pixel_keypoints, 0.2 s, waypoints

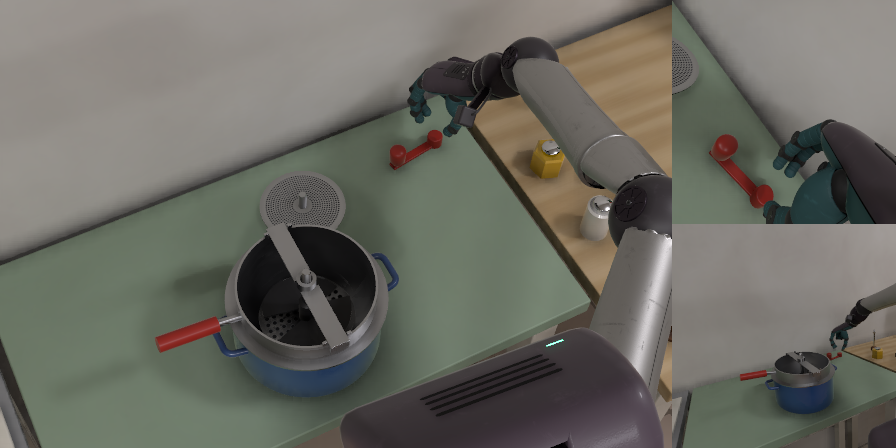R 152 -156 1680, -5 53 85, -77 -56 30, 32, tips 15 23 124, 24 70 125, 6 70 125, -10 41 66, -21 39 60. Camera 1364, 1 -56 -83

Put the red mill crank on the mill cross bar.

R609272503611361503587336502t499500500i500499500m500500500r500500500l501500500
